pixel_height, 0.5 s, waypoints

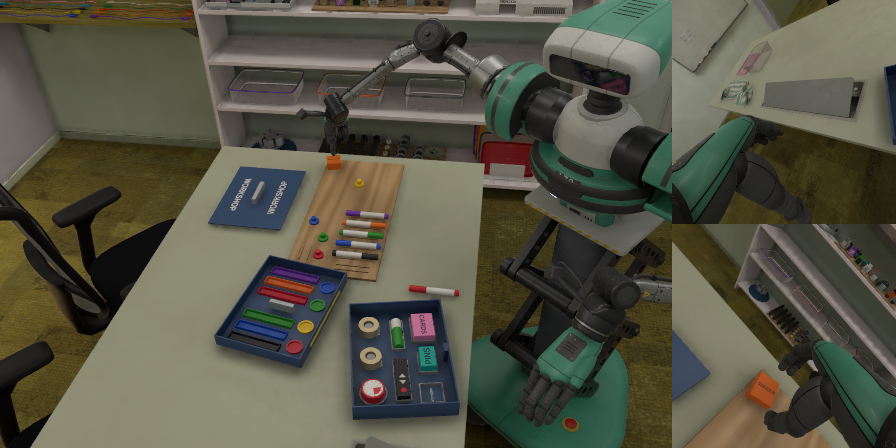R -79 1099 1750, -1 100 0, -8 0 100, 57, tips 15 11 124, 24 82 126, 6 83 125, -10 40 66, -22 39 59. L 307 950 685, -1 100 0, 79 1 62, 96, tips 15 12 123, 21 -106 124, 4 -106 125, -13 -107 122, -28 -104 102. Base. Camera 1196, -4 63 78, 100 6 0

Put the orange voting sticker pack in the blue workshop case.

R331145088500503500499t500500500i500500500m500499500r500500500l500500500 L547391246 B500500500
